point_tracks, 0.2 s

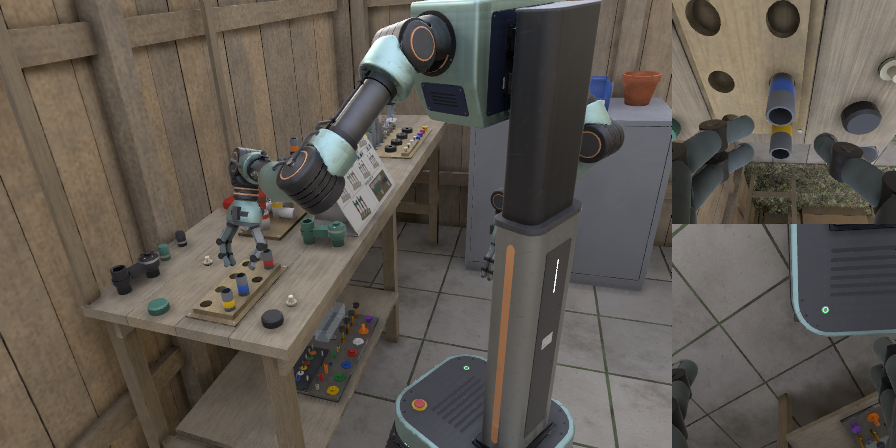R 527 133 1539, 8 90 44, -77 33 -54, 126, tips 0 -75 146, 12 74 147, -12 74 147. L -227 90 1152, -9 99 7, 92 11 -39, 44, tips 0 31 145, 12 -30 147, -12 -30 146. Base. Camera 1451, -8 -90 -43
0: (502.8, 231.3, 1.487)
1: (513.2, 256.3, 1.579)
2: (486.2, 273.6, 1.500)
3: (0.000, -0.075, 0.146)
4: (0.012, 0.074, 0.147)
5: (-0.012, 0.074, 0.147)
10: (243.9, 210.6, 1.144)
11: (251.2, 262.6, 1.139)
12: (228.6, 258.8, 1.164)
13: (0.000, 0.031, 0.145)
14: (0.012, -0.030, 0.147)
15: (-0.012, -0.030, 0.146)
base: (0.000, 0.000, 0.000)

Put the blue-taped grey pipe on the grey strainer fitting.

0: (502.9, 231.3, 1.487)
1: (513.3, 256.3, 1.579)
2: (486.2, 273.5, 1.500)
10: (242.7, 211.2, 1.141)
11: (251.0, 263.2, 1.137)
12: (227.9, 259.8, 1.160)
